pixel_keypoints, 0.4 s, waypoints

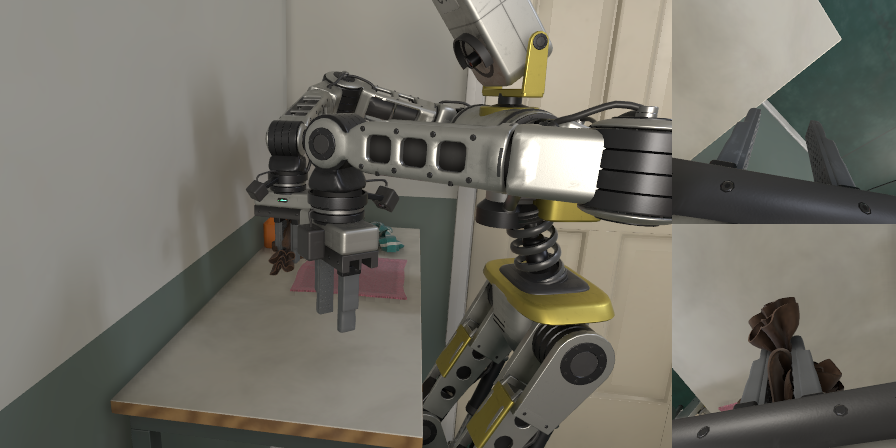R -86 56 894, -2 97 26, -95 -9 29, 15. L -1 108 609, -2 96 26, 48 24 -85, 45. Base. Camera 1227, 2 -96 -26

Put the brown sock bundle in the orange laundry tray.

R452448500460546501444543499 L500489500 B501500493
